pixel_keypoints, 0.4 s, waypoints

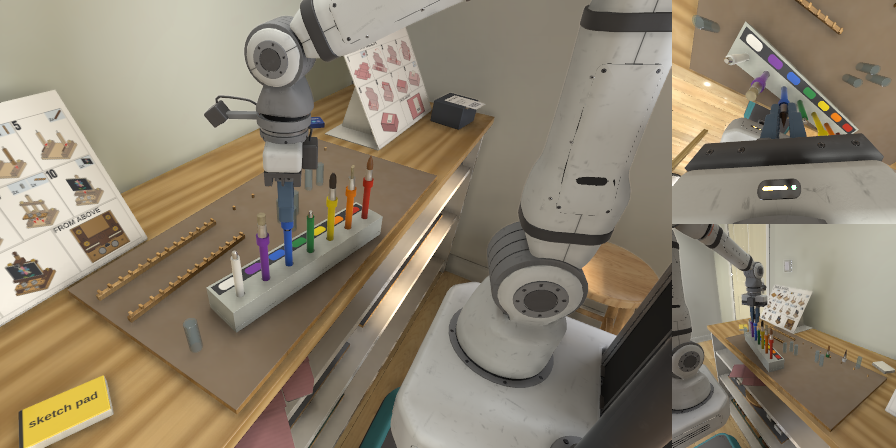R -75 -21 590, -5 81 59, -5 -59 81, 12. Base. Camera 502, 5 -80 -59

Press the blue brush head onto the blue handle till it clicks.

R448376508449493511451477504 B500500500
